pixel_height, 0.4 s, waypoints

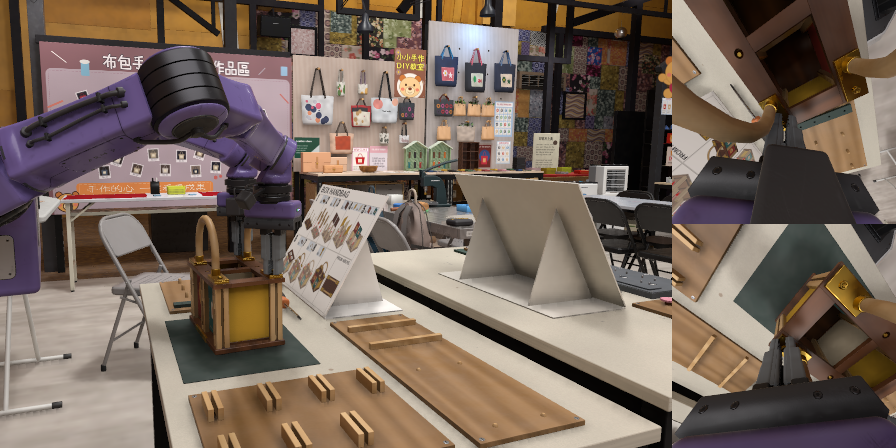R -114 219 1010, 0 100 0, -97 0 25, 8. L -201 219 1190, 0 100 0, -97 0 25, 8. Base. Camera 363, 0 14 99, 100 0 0

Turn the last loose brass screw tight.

R273266144500489500499 L242248144500489500497 B500500500
